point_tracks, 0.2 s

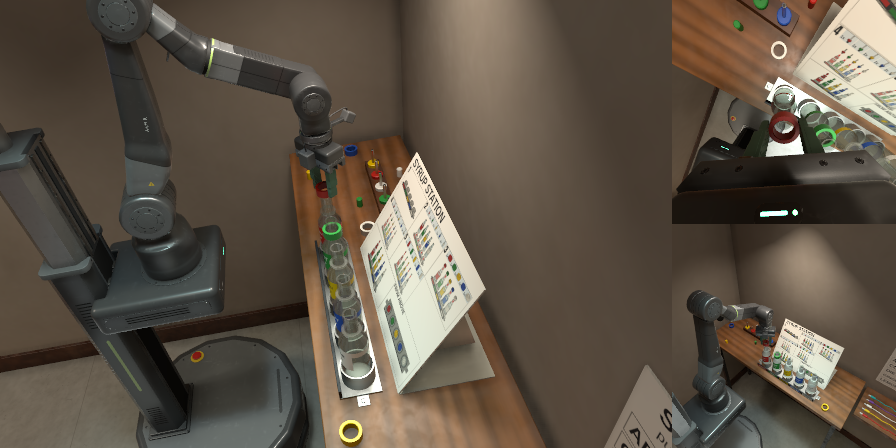R -25 -83 1140, 12 75 65, 68 42 -61, 40. Base. Camera 892, -11 -75 -65
0: (316.6, 140.9, 1.062)
1: (315.4, 181.4, 1.158)
2: (332.9, 191.3, 1.122)
base: (0.000, 0.000, 0.000)

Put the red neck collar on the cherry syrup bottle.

0: (317.1, 146.6, 1.071)
1: (321.3, 189.4, 1.156)
2: (327.5, 193.0, 1.143)
